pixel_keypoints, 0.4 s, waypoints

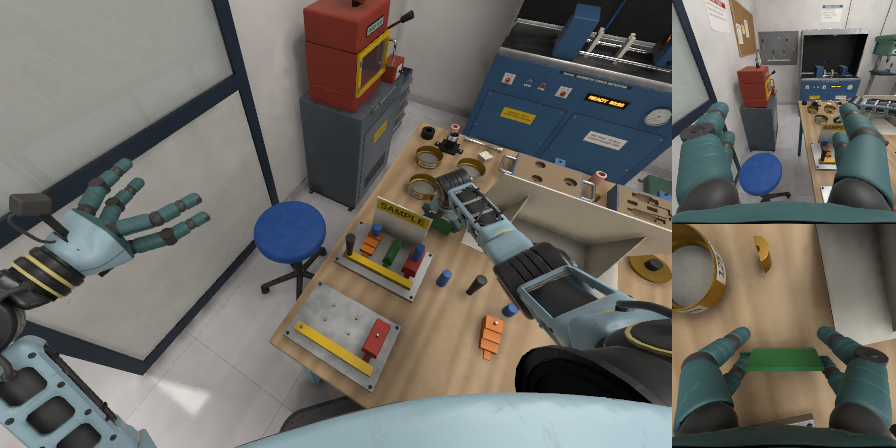R 336 -21 875, 25 32 91, 74 55 -40, 69, tips 19 -43 131, 19 42 131, -19 47 130, -19 -46 130. L -249 -45 401, 48 -67 57, 88 41 -26, 112, tips 19 66 131, 19 -66 131, -19 -66 131, -19 66 131. Base. Camera 749, 0 -59 -81

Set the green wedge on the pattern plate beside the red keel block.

R611465496593475498621500494t500500500i500501500m500492500r500508501 L241543501360479501294427501 B500500500
